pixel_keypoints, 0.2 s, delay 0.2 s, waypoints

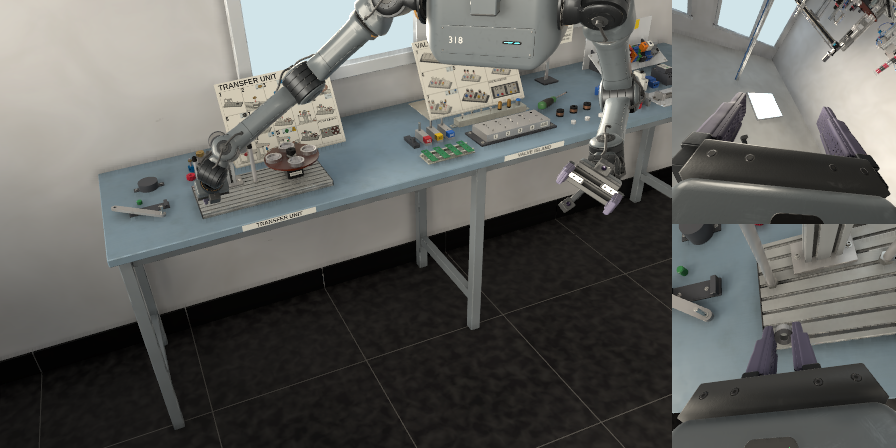R -389 -81 1995, -20 30 93, 93 -23 28, 23. L 487 -63 1249, -49 26 -83, 77 58 -27, 94. Base. Camera 1871, -9 -83 -55

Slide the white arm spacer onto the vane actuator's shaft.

R380439508371446510377443507 L757431500 B500500500
